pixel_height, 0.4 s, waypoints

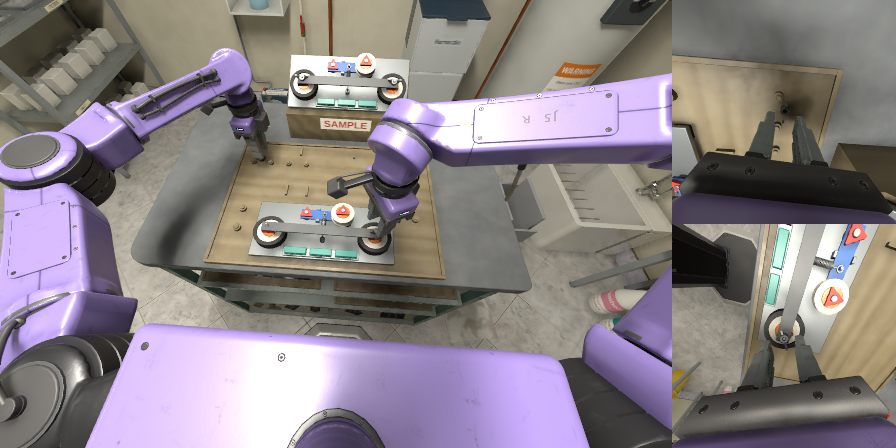R 87 419 236, 0 100 0, -36 0 93, 31. L -215 493 513, 1 100 0, 18 0 98, 27. Base. Head 4 61. Camera 546, 0 88 48, 100 0 0

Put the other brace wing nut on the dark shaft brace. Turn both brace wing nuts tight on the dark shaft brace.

R376227097 L262156023 B500500500
